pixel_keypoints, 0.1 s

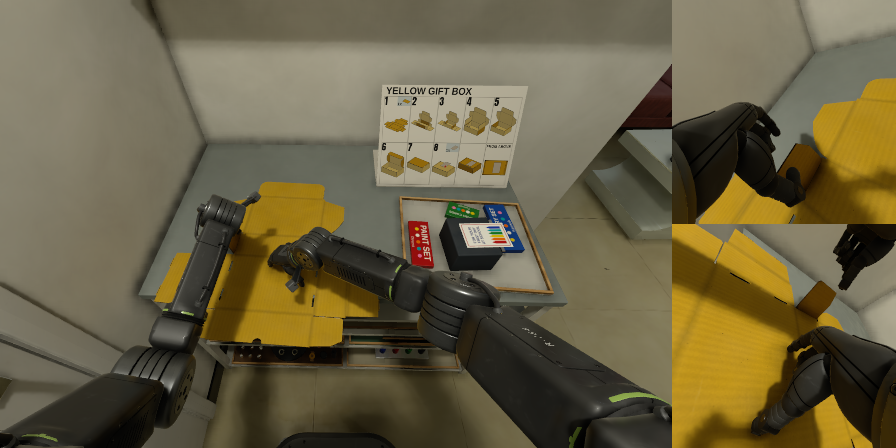R -129 128 779, 0 63 77, -84 -43 35, 63, tips 13 -12 102, 13 90 103, 5 37 62, -8 34 56, -17 32 51. L -276 0 778, 7 42 90, 81 51 -30, 29, tips 13 -11 91, 13 -69 91, 5 -37 62, -8 -34 56, -18 -33 50. Base. Camera 1456, 0 -63 -78

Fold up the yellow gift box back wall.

R443537511461586513440566506t497506501i500496502m500500500r500500500l500500500 L377476550404514546387499544t500501500i500500500m500500500r500500500l500500500 B500500500
